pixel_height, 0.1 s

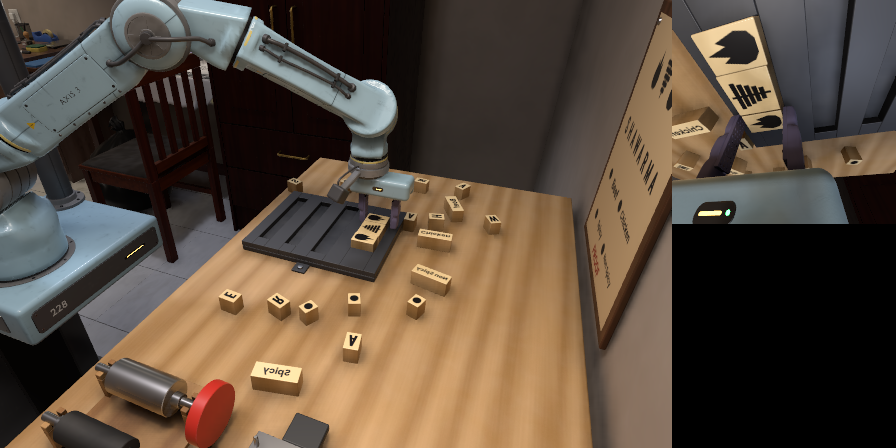R 52 412 677, 0 100 -1, -92 0 38, 46. Base. Camera 449, -1 54 84, 100 1 0

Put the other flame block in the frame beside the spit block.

R366214039500500500508 B500500500
